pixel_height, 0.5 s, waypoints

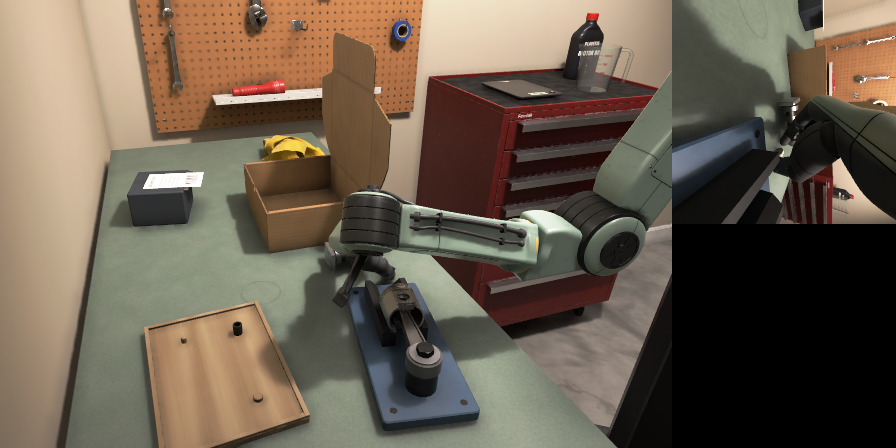R 81 473 726, 53 74 41, -61 0 79, 12, tips 19 34 149, 20 78 150, 8 52 90, -13 48 80. Base. Camera 490, 1 47 88, 100 -1 0

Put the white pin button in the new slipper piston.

R378266017500500500491t500507500i500495500m500500500r500499501 B500500500
